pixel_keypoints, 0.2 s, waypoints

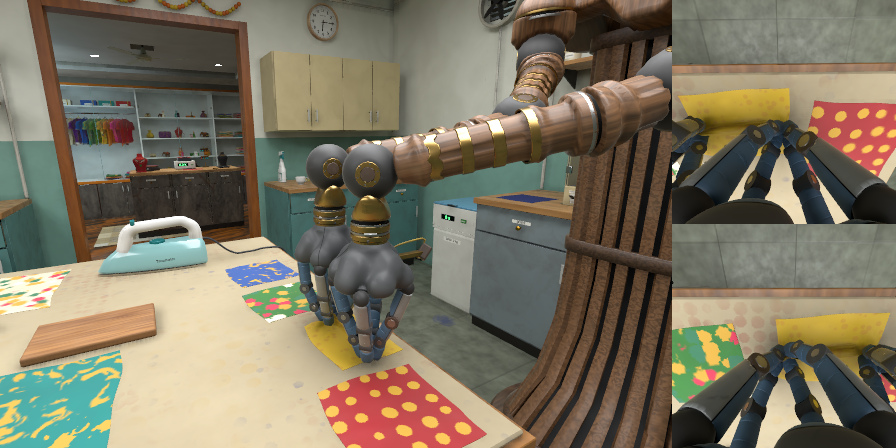R -9 173 703, 1 97 23, -29 22 -93, 0, tips 0 -9 183, 14 -2 181, -1 10 184, -14 1 182. L 55 199 584, 2 97 23, 95 5 -30, 1, tips 0 9 183, 11 -1 182, 1 -12 184, -10 -2 184. Camera 1211, -2 -97 -23

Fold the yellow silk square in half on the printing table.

R493544501496627501493634501t500513494i487502493m502484493r514498493 L533577501537681502527679499t500486493i486501492m499517491r517501492
